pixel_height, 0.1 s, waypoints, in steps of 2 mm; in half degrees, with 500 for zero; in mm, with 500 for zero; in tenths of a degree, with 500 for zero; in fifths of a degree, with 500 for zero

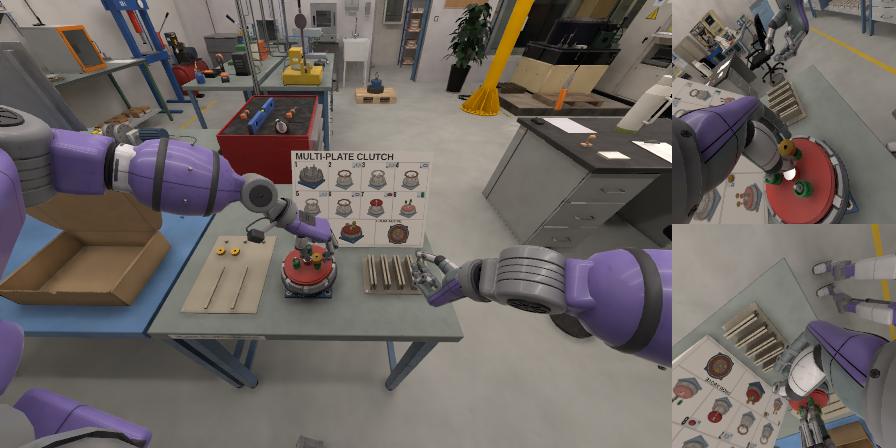R 185 416 291, -38 33 87, -3 93 -36, 14, tips 14 23 124, 24 50 125, 7 52 125, -10 43 56. L -48 453 343, -1 100 0, -99 -1 -11, 28, tips 15 -25 124, 24 -68 125, 6 -68 125, -10 -40 65. Base. Head 14 45. Camera 1437, 0 70 71, 100 0 0

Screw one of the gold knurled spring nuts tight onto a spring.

R418264510500499499501t500500500i500500501m500500500r500499501 L316256492500470500499t501499500i500501500m500500500r500500501 B500500500 E500497
